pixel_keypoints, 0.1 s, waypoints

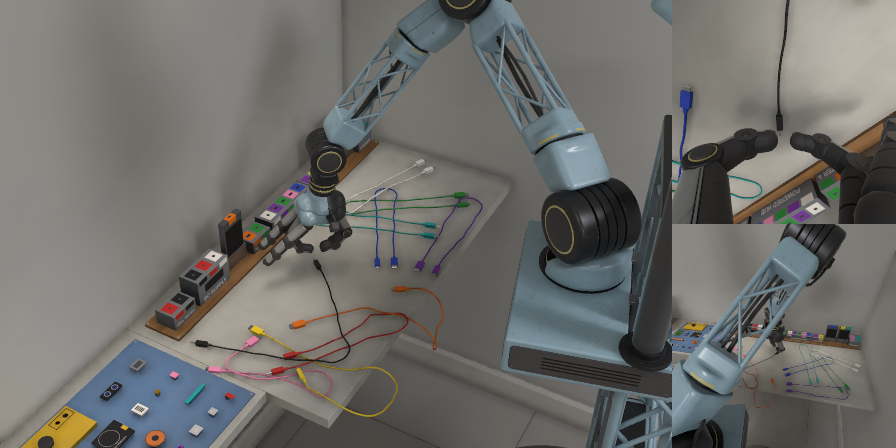R -46 61 2234, -9 79 61, -95 12 -28, 14, tips 0 -20 158, 30 124 157, 0 17 160, -30 122 159. Base. Camera 2290, -2 -79 -61

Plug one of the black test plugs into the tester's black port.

R483480503485540503475541504t500500500i500500500m500500500r500504497 B500500500
